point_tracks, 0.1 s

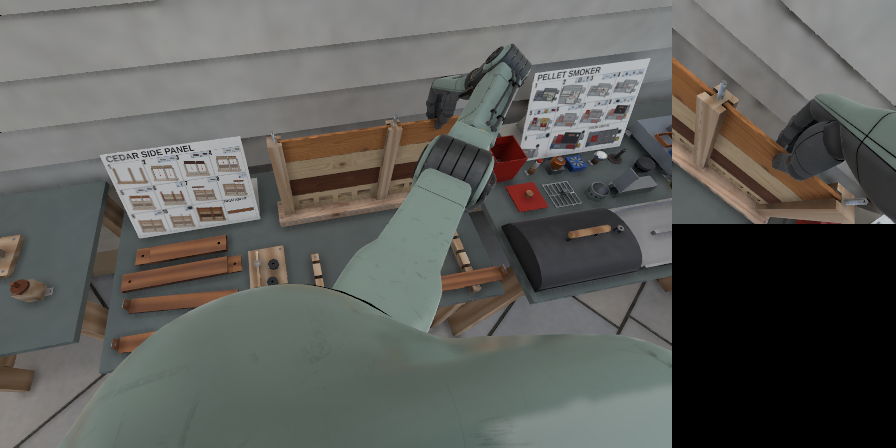R 282 -291 912, -3 52 85, -32 -81 49, 3, tips 20 44 149, 27 68 149, 5 65 149, -16 63 145. Base. Head -24 60. Camera 1688, 0 -50 -87
0: (449.5, 81.4, 0.810)
1: (437.4, 122.3, 0.906)
2: (433.5, 116.9, 0.918)
3: (0.020, 0.044, 0.149)
4: (0.027, 0.068, 0.149)
5: (0.005, 0.065, 0.149)
6: (-0.016, 0.063, 0.145)
base: (0.000, 0.000, 0.000)
head: (-0.414, 1.045)

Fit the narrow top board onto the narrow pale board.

0: (449.2, 81.8, 0.811)
1: (437.0, 122.3, 0.908)
2: (433.6, 117.6, 0.918)
3: (0.019, 0.052, 0.147)
4: (0.027, 0.063, 0.148)
5: (0.005, 0.061, 0.147)
